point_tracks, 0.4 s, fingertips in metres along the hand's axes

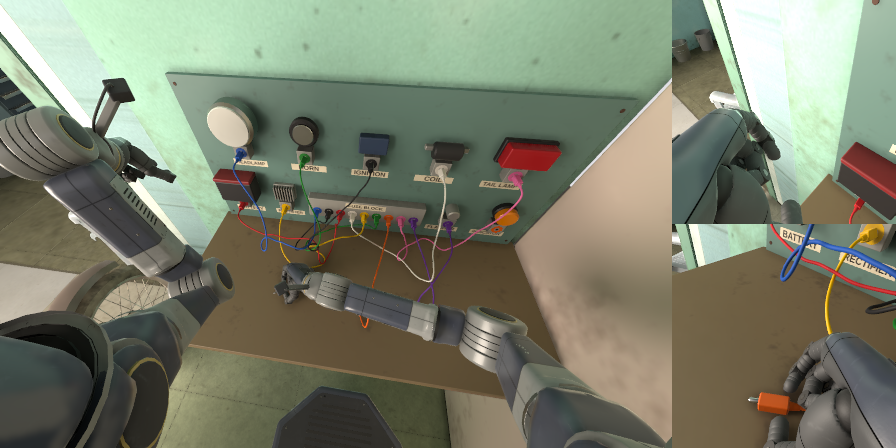R -150 188 699, -50 64 58, -26 -76 60, 14, tips 17 25 106, 18 64 108, 6 43 74, -10 40 66, -22 39 60. L -363 -112 514, 27 23 94, 81 47 -35, 25, tips 17 -19 106, 17 -75 108, 7 -43 75, -10 -40 66, -21 -39 59. Base. Camera 655, 0 -65 -76
0: (300.6, 266.1, 0.629)
1: (283.8, 293.8, 0.689)
2: (282.3, 283.1, 0.709)
3 thumb: (0.017, 0.025, 0.106)
4 index: (0.018, 0.064, 0.108)
5 middle: (0.006, 0.043, 0.074)
6 ring: (-0.010, 0.040, 0.066)
7 little: (-0.022, 0.039, 0.060)
10: (95.9, 139.1, 0.402)
11: (169.6, 174.4, 0.506)
12: (157.7, 166.0, 0.522)
13 thumb: (0.017, -0.019, 0.106)
14 index: (0.017, -0.075, 0.108)
15 middle: (0.007, -0.043, 0.075)
16 ring: (-0.010, -0.040, 0.066)
17 little: (-0.021, -0.039, 0.059)
base: (0.000, 0.000, 0.000)

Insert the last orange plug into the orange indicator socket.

0: (300.7, 266.8, 0.632)
1: (283.8, 292.7, 0.695)
2: (282.7, 285.0, 0.709)
3 thumb: (0.017, 0.031, 0.106)
4 index: (0.018, 0.056, 0.108)
7 little: (-0.021, 0.039, 0.059)
10: (95.8, 139.1, 0.402)
11: (169.6, 174.5, 0.506)
12: (157.5, 166.0, 0.522)
13 thumb: (0.017, -0.019, 0.107)
14 index: (0.016, -0.076, 0.108)
